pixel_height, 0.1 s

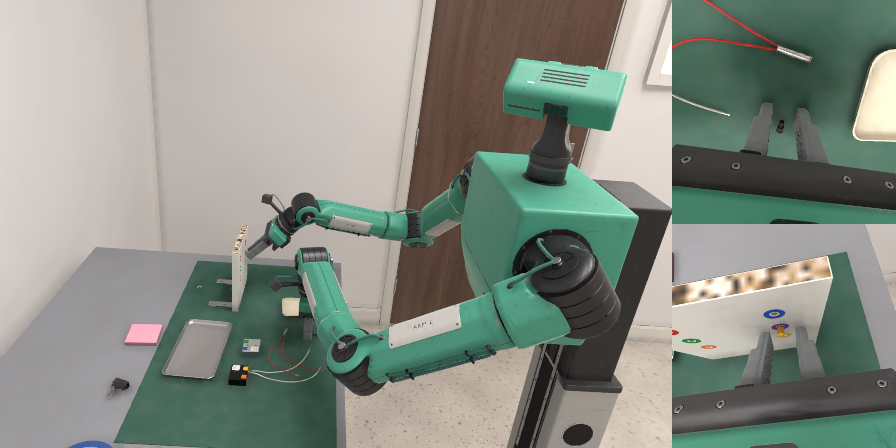R -185 758 1403, -71 71 -1, -1 0 100, 24. L -6 860 1178, 0 100 0, 5 0 100, 24. Base. Camera 872, 3 42 91, 100 -8 0

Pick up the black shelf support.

R251251114501500500487 L308331012500500500487 B500500500
